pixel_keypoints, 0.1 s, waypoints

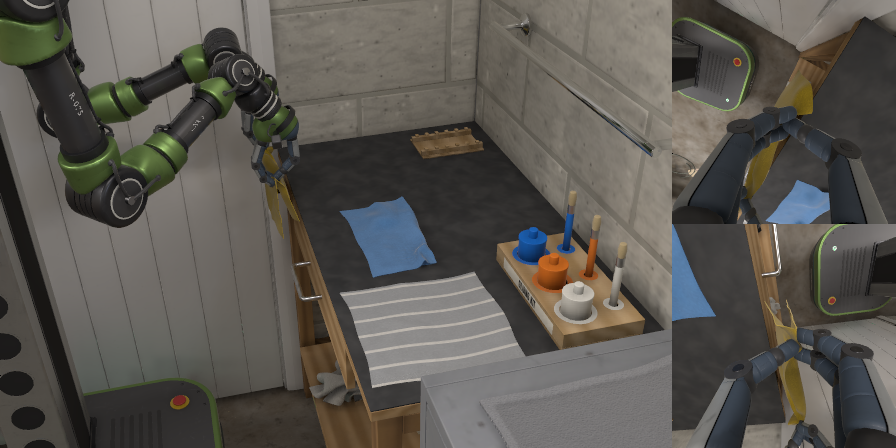R -114 -97 1605, 4 85 53, -98 13 -13, 0, tips 0 7 140, 12 19 144, -12 17 145. L -162 -180 1739, 3 85 52, 84 -30 44, 0, tips 0 7 141, 12 5 144, -12 -1 141. Base. Camera 1649, -5 -85 -53

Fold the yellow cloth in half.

R444350505t500516489i500486495m500481493 L427305505t500484491i500516490m500507496 B500500500
